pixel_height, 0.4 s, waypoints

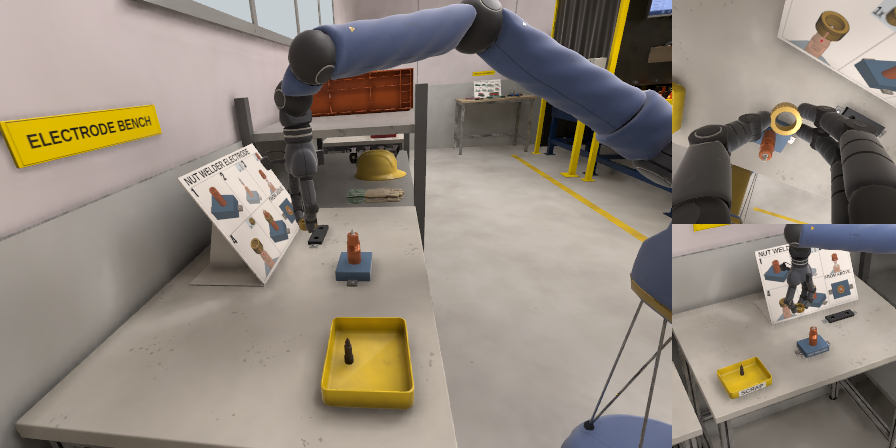R -87 285 731, 0 100 0, -26 0 97, 31, tips 0 -27 176, 15 27 177, -15 26 177. Base. Camera 425, -3 38 92, 100 8 0

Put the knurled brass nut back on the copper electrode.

R344213148500468500485t500510497i500491498m500491498 B500500500
